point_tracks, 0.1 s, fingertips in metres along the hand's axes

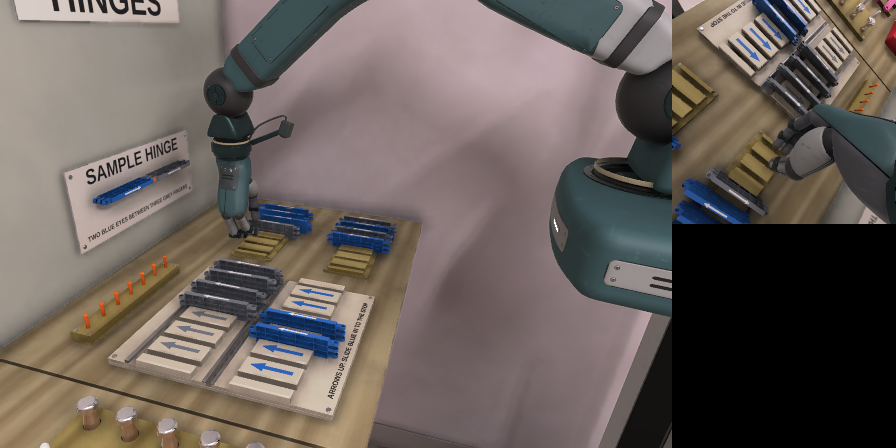R -153 -4 820, 13 50 86, -25 85 -46, 13, tips 15 33 124, 24 61 125, 6 61 125. Base. Camera 414, 4 -91 -41
0: (229.4, 183.5, 0.718)
1: (254.4, 213.4, 0.828)
2: (248.5, 228.6, 0.813)
3 thumb: (0.015, 0.033, 0.124)
4 index: (0.024, 0.061, 0.125)
5 middle: (0.006, 0.061, 0.125)
base: (0.000, 0.000, 0.000)

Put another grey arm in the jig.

0: (238.1, 174.8, 0.762)
1: (260.6, 204.3, 0.873)
2: (255.1, 218.5, 0.858)
